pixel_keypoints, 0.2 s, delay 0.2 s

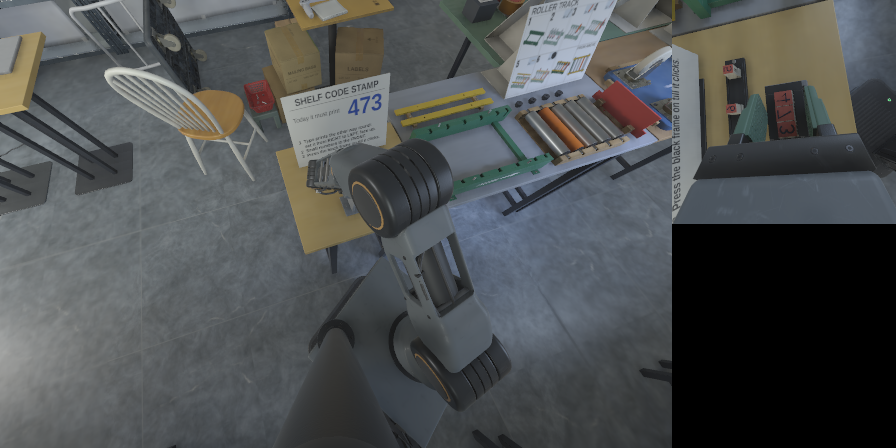R 101 -127 711, 75 0 66, 32 88 -36, 47. Base. Camera 1525, 0 -37 -93

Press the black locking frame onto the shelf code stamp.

R503431502526423506535456497 B500500500
